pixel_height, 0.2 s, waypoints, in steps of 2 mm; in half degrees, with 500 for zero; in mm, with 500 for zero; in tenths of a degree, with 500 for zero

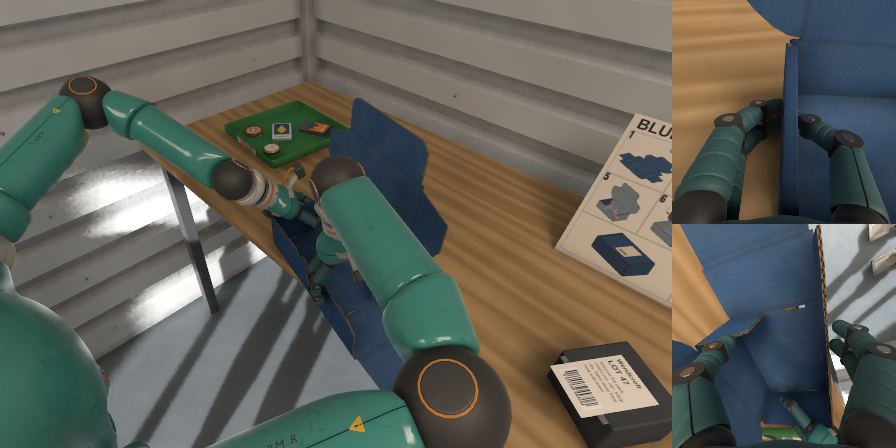R 27 543 479, 10 98 15, -94 14 -32, 107, tips 0 -64 145, 12 60 147, -12 60 146. L -37 592 712, 64 67 38, 51 0 -86, 5, tips 0 14 144, 12 -8 146, -12 -8 146. Base. Camera 1424, 0 65 76, 100 0 0

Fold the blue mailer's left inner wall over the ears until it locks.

R350281439499500501496t500504501i500499500m500499500 L319220409502500498495t500492497i500509496m500508496 B500500500
